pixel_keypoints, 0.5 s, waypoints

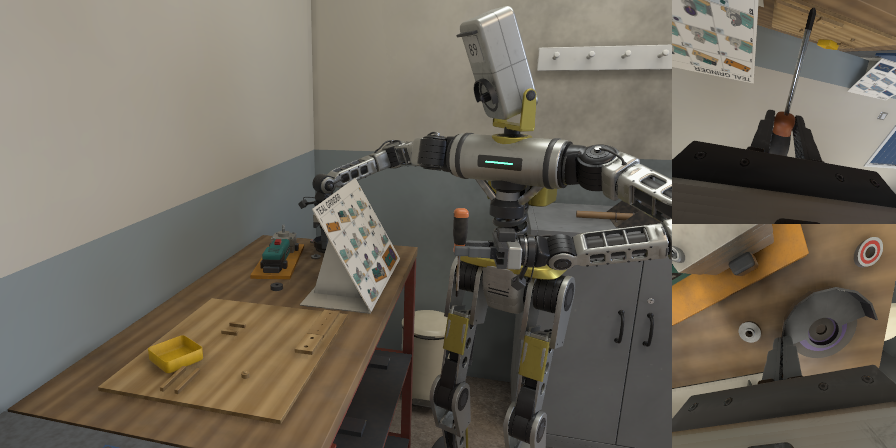R -35 70 1794, 1 96 28, 27 -27 92, 1. L 270 53 1162, -99 -3 16, -16 27 -95, 26. Base. Camera 584, -1 -96 -27

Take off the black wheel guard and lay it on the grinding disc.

R488478500486534491492526509 L679538500621537511621532490 B500500500
